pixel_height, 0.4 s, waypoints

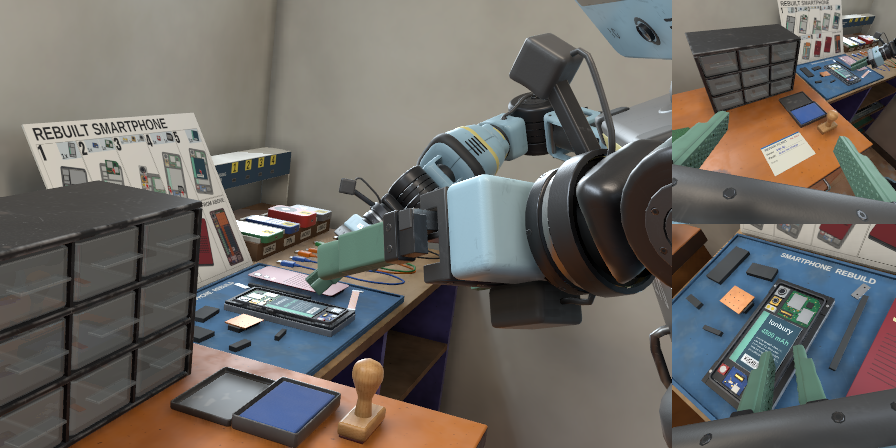R 10 364 1174, -68 69 -22, -31 0 95, 21. L 64 131 475, -51 42 75, 85 13 50, 110. Base. Camera 419, 2 22 97, 99 -10 0

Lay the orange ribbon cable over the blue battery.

R327279056500559500499 L415266288500500500500 B500500500
